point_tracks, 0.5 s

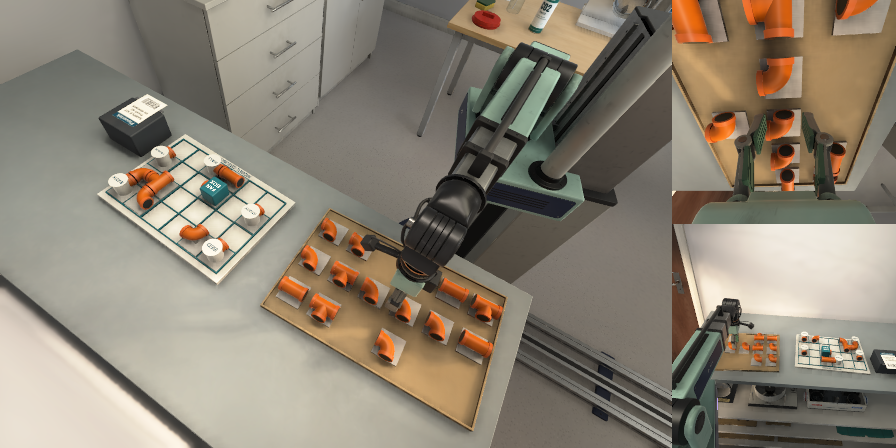R 128 144 703, -9 55 83, 48 -70 52, 46. Base. Camera 711, 10 -55 -83
0: (413.6, 266.9, 0.603)
1: (390.6, 305.8, 0.686)
2: (403.1, 279.9, 0.720)
base: (0.000, 0.000, 0.000)

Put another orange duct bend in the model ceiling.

0: (409.4, 273.2, 0.625)
1: (387.7, 310.3, 0.708)
2: (399.7, 284.8, 0.742)
